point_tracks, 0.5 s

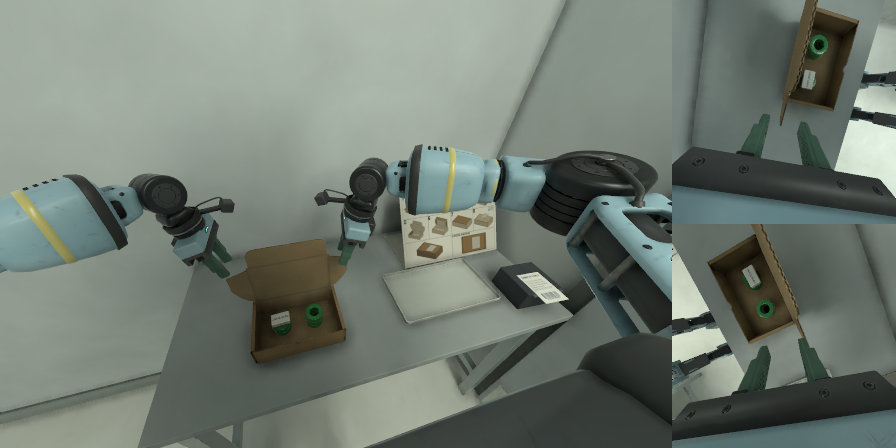R 17 73 561, -24 78 58, -3 -60 80, 40. L -265 98 533, 25 73 64, 25 59 -77, 40. Base. Head -15 37. Camera 627, 0 -79 -61
0: (356.1, 213.7, 0.492)
1: (342.6, 261.0, 0.537)
2: (341.2, 244.1, 0.585)
10: (190.0, 228.0, 0.457)
11: (221.7, 273.5, 0.510)
12: (225.1, 255.2, 0.556)
base: (0.000, 0.000, 0.000)
head: (-0.255, 0.653)

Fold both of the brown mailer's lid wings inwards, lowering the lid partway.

0: (358.9, 204.5, 0.525)
1: (348.1, 250.8, 0.567)
2: (341.8, 235.7, 0.613)
10: (190.1, 227.9, 0.457)
11: (221.7, 273.5, 0.510)
12: (225.2, 255.2, 0.556)
head: (-0.254, 0.653)
